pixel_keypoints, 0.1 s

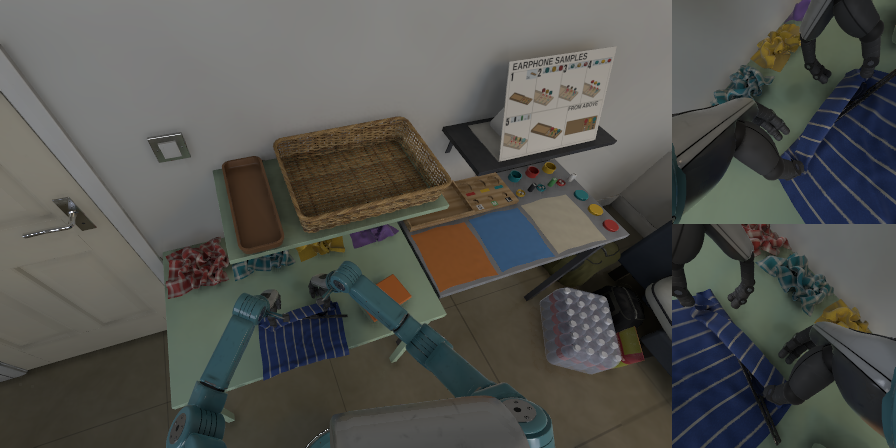R -53 253 1098, -6 81 59, -55 -52 65, 49, tips 15 15 124, 21 79 125, 4 79 125. L -191 289 1058, 8 74 67, 3 67 -74, 47, tips 15 -16 124, 21 -78 125, 4 -79 125. Base. Camera 1095, 6 -58 -81

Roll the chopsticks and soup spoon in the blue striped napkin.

R484574500490625497477601503t500500500i500499500m500500500 L430599504439649497440618505t500501500i500499500m500500500
